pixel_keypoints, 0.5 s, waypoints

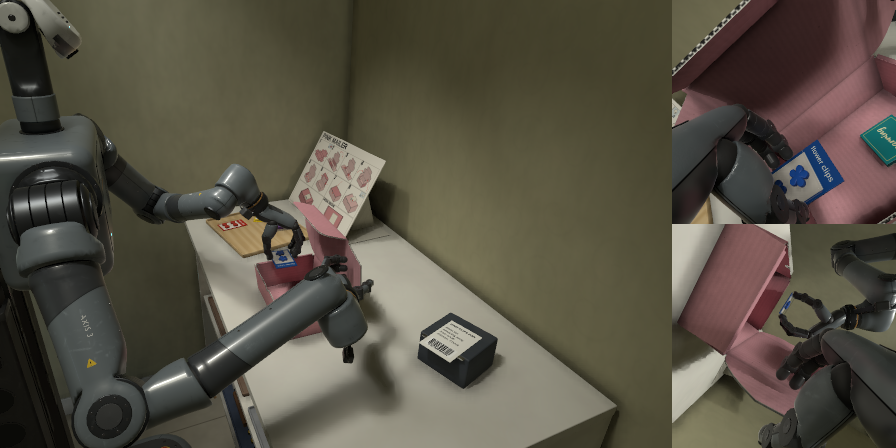R 39 117 980, 59 -18 79, -80 -25 55, 50, tips 17 13 124, 27 80 125, 6 80 124, -16 80 121. L -135 73 1176, -3 91 42, -93 12 -34, 46, tips 17 -13 124, 26 -75 125, 6 -76 124, -15 -75 121. Base. Camera 681, 3 -91 -42

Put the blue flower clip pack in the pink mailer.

R482605500530587502505573498t500500500i500500500m500500500r500500500 L455531509446595510465589507t500483497i499509499m500505499r500501500 B500500500
